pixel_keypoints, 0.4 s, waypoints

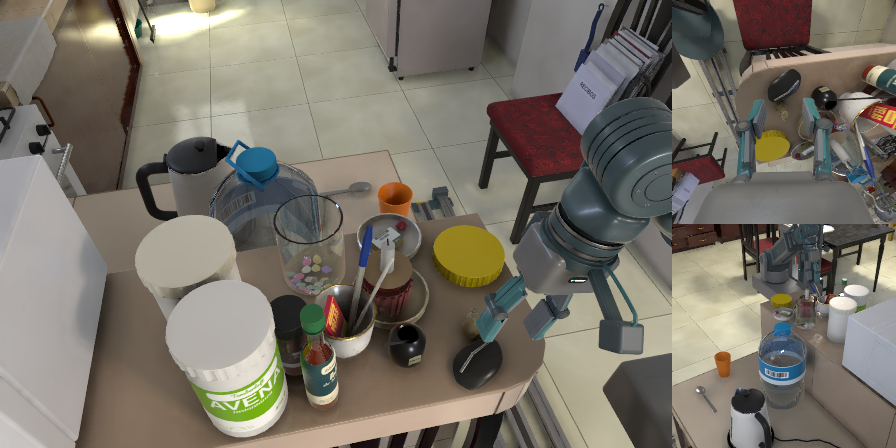R 191 109 540, -19 70 68, -97 -2 -25, 48. Base. Camera 842, -4 -69 -72

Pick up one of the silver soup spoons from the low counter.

R730535503700645503647648503 B599502499
